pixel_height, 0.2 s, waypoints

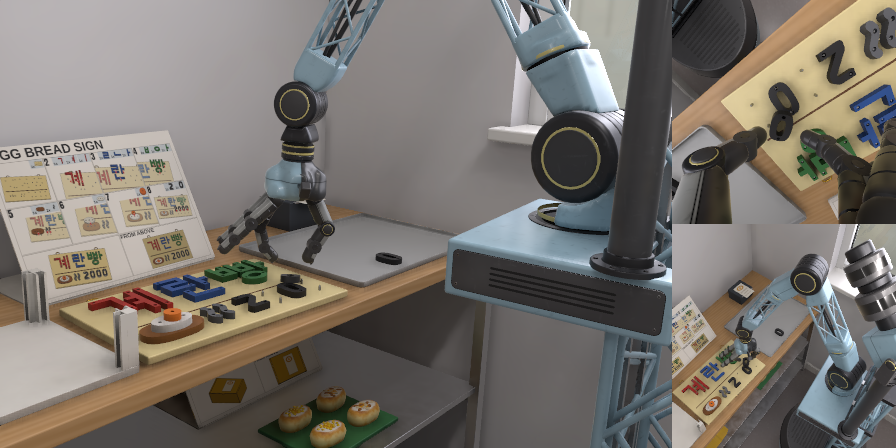R -73 405 1345, -6 100 -2, -98 -6 -18, 44, tips 0 -35 176, 30 125 157, 0 32 178, -30 124 158. Camera 490, 1 25 97, 100 -3 0

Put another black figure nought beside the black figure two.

R289252082501521496501t500500500i500500499m500500500r500501499
